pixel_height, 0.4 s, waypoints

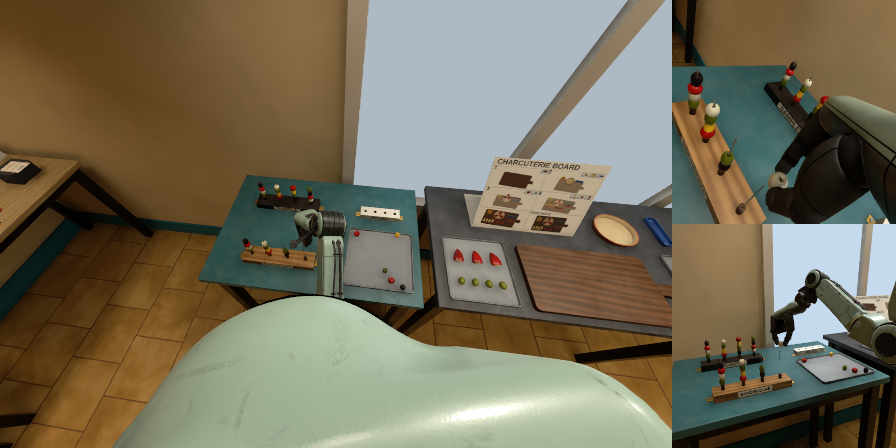R -116 744 441, -12 99 -6, -44 0 90, 7, tips 19 37 148, 21 72 150, 8 54 76, -14 52 67. Base. Camera 927, 0 83 56, 100 0 0

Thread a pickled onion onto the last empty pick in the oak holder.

R301240173500500500493t502512497i502489496m500500500r500500500 B500500500
